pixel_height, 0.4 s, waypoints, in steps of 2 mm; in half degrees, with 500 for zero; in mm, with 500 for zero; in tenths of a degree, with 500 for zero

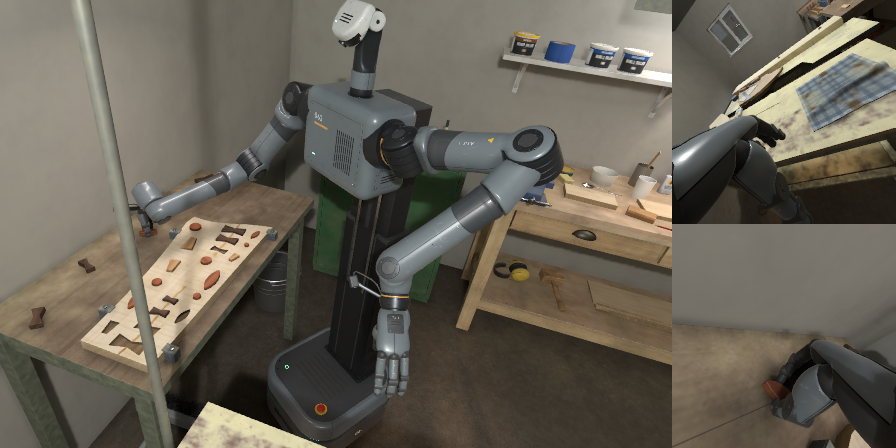R -559 864 1198, 0 100 0, -41 0 91, 20, tips 17 28 123, 25 65 125, 6 64 125, -13 40 66. L 174 741 595, 0 100 0, -4 0 100, 96, tips 17 13 122, 29 -106 123, 6 -107 125, -18 -107 121. Base. Camera 1725, 6 54 84, 99 -11 0

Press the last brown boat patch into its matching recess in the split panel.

R146229430500499500481t501513497i499492499m500493498r500500495 L379366492500501500500 B500500500
